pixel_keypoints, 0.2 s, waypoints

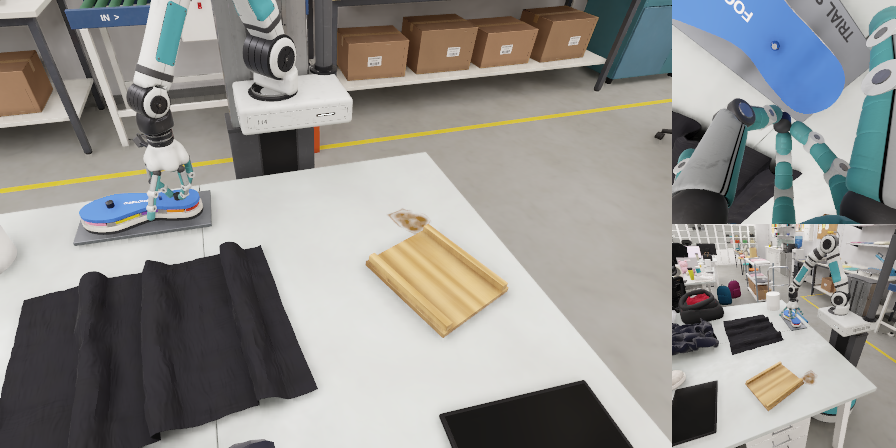R -412 -82 1076, -1 75 66, 100 -2 3, 16, tips 0 -17 147, 103 -34 137, 8 12 147, -10 13 147, -104 -34 136. Base. Camera 765, 2 -75 -66

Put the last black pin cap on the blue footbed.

R312386514321446514329445513t500503499i500501500m498497498r502498499l500500500 B500500500
